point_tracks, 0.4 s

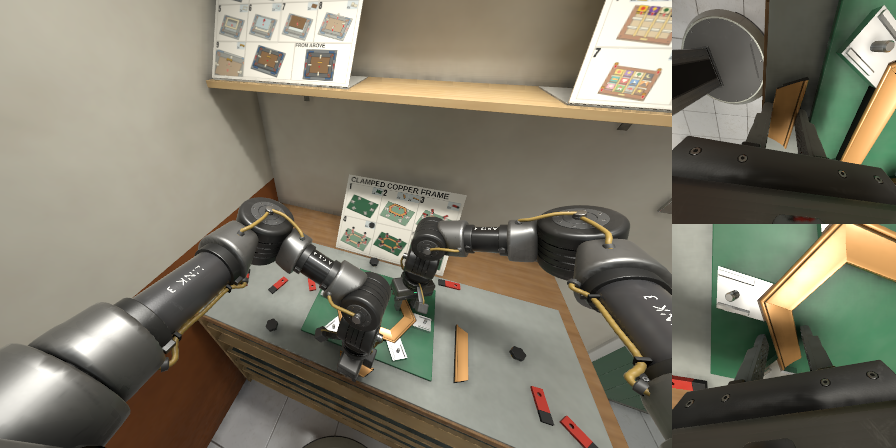R 217 253 706, 0 76 65, -99 11 -13, 43. L 47 366 590, 0 76 65, 45 -58 68, 30. Base. Camera 690, 0 -76 -65
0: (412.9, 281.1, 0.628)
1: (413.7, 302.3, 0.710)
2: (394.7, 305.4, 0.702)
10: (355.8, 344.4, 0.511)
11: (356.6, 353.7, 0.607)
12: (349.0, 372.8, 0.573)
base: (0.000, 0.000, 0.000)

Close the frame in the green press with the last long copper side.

0: (427.8, 280.4, 0.584)
1: (427.3, 304.0, 0.664)
2: (406.3, 305.3, 0.661)
10: (356.7, 330.2, 0.489)
11: (354.9, 347.6, 0.575)
12: (352.1, 355.4, 0.561)
base: (0.000, 0.000, 0.001)
